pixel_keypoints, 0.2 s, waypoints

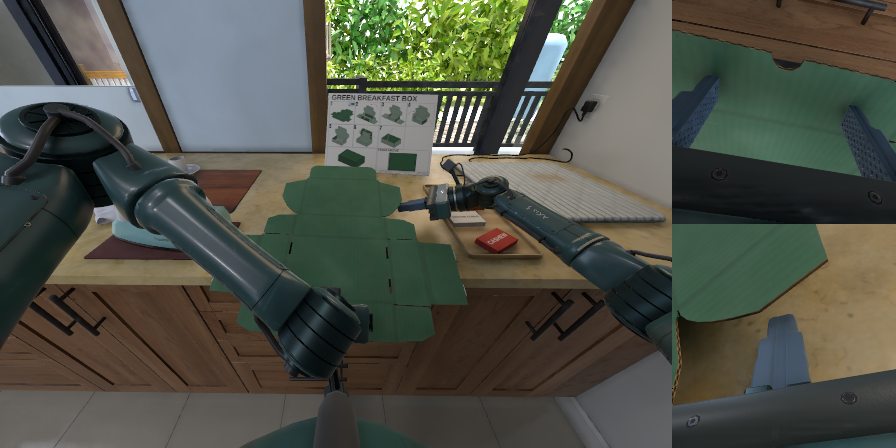R 186 -47 628, -84 12 53, 39 -54 74, 0. L -8 168 408, 3 33 94, -100 -5 5, 100. Base. Head 0 36. Camera 1268, 0 -81 -59

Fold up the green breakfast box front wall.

R596469532549477515550472515 L490643502460631502528638501
